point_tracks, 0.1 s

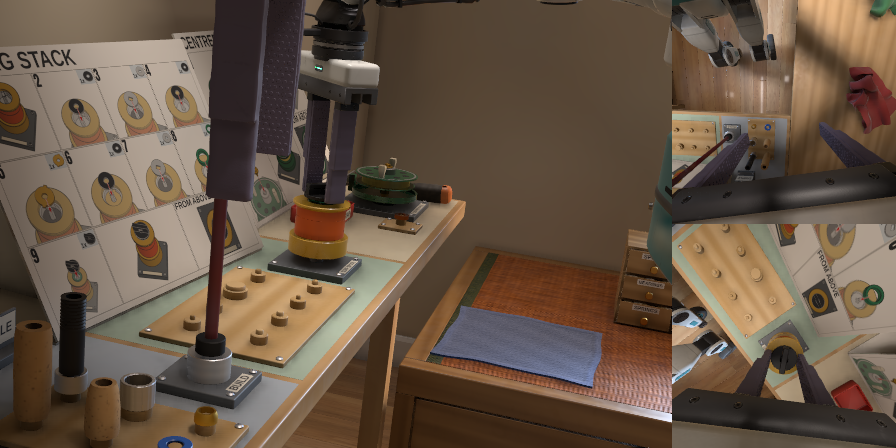R -16 -45 1221, -10 96 26, -51 -28 82, 47. L -50 -42 585, -10 96 26, -10 25 -96, 128. Base. Camera 380, 10 -96 -26
0: (332.3, 93.3, 1.190)
1: (336.0, 193.8, 1.194)
2: (309.7, 180.9, 1.249)
10: (270.1, -50.1, 0.554)
11: (227.9, 178.0, 0.514)
12: (273.7, 134.2, 0.657)
base: (0.000, 0.000, 0.000)

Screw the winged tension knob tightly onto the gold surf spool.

0: (332.2, 93.3, 1.190)
1: (324.0, 192.9, 1.192)
2: (321.1, 181.8, 1.251)
10: (270.2, -50.6, 0.555)
11: (227.9, 177.4, 0.514)
12: (273.8, 133.7, 0.657)
